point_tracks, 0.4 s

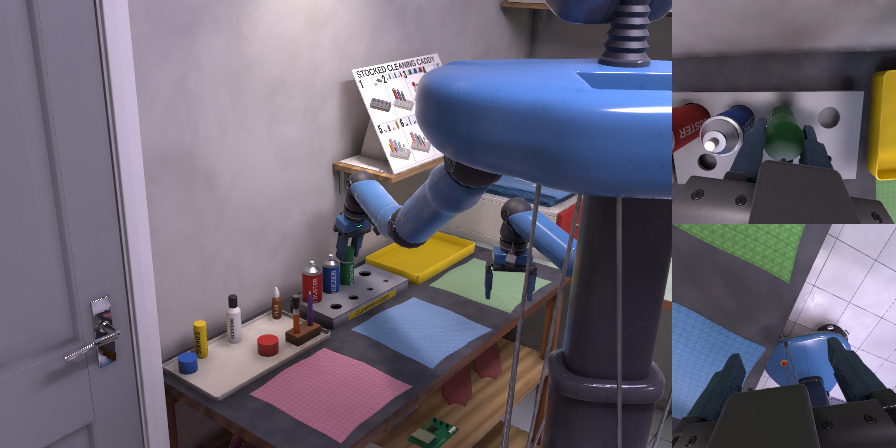R 444 180 1885, 0 93 36, 99 4 -10, 94. L 32 81 2043, -16 83 54, 80 -21 56, 39. Base. Camera 938, 0 -93 -36
0: (511.8, 250.3, 1.841)
1: (485.1, 292.0, 1.890)
2: (530.3, 294.3, 1.879)
10: (353.9, 216.2, 1.978)
11: (354.6, 249.5, 2.059)
12: (337.9, 254.5, 2.026)
base: (0.000, 0.000, 0.000)

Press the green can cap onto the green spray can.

0: (511.8, 250.2, 1.841)
1: (485.1, 292.0, 1.890)
2: (530.2, 294.2, 1.879)
10: (353.8, 218.9, 1.980)
11: (353.2, 252.6, 2.058)
12: (339.3, 256.8, 2.031)
